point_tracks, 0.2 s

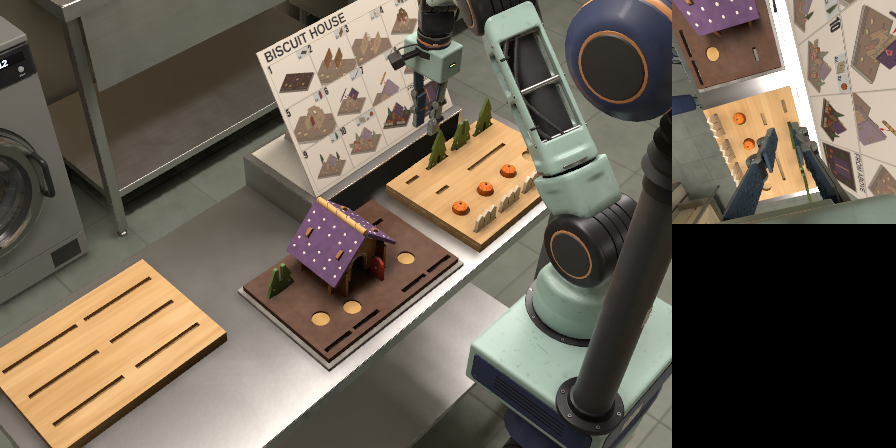R 180 -207 1670, 0 71 70, -70 -50 51, 26. Base. Camera 1196, 0 -71 -70
0: (430.1, 68.3, 1.586)
1: (434.1, 124.2, 1.659)
2: (416.6, 114.1, 1.682)
base: (0.000, 0.000, 0.000)

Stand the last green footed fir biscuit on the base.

0: (447.0, 59.7, 1.618)
1: (450.2, 114.7, 1.691)
2: (432.7, 104.9, 1.714)
